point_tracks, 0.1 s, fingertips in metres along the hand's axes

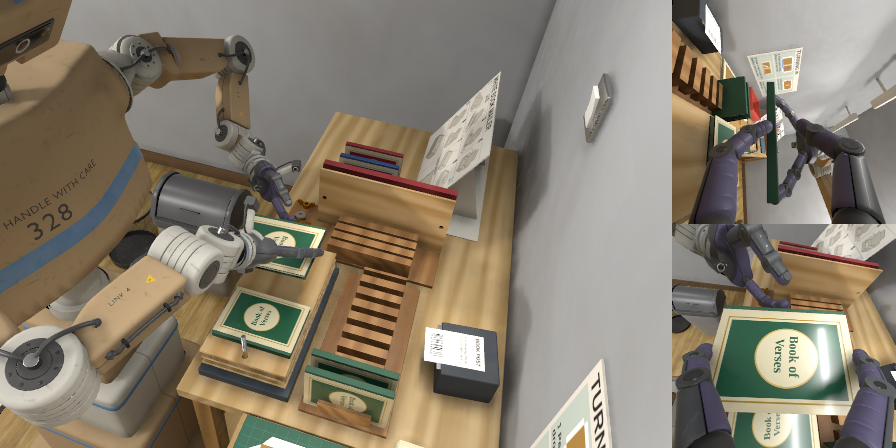R -112 37 957, 29 -3 96, 94 18 -28, 126, tips 0 -86 139, 0 85 140. L -94 -29 1001, 46 56 -69, -8 -75 -66, 26, tips 0 21 145, 0 -21 147. Base. Camera 914, 6 -72 -69
0: (247.1, 247.6, 0.843)
1: (241.3, 235.8, 0.978)
2: (311.9, 250.3, 0.937)
3 thumb: (0.000, -0.086, 0.139)
4 index: (0.000, 0.085, 0.140)
10: (265.0, 178.3, 1.084)
11: (285.7, 199.3, 0.986)
12: (289.1, 217.1, 1.016)
13 thumb: (0.000, 0.021, 0.145)
14 index: (0.000, -0.021, 0.147)
base: (0.000, 0.000, 0.000)

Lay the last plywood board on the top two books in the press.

0: (253.6, 243.9, 0.857)
1: (244.6, 234.3, 0.992)
2: (314.7, 249.9, 0.955)
3 thumb: (0.000, -0.072, 0.145)
4 index: (0.000, 0.062, 0.149)
10: (269.6, 160.7, 1.071)
11: (296.3, 184.5, 0.985)
12: (296.2, 199.3, 1.009)
13 thumb: (0.000, 0.017, 0.146)
14 index: (0.000, -0.016, 0.147)
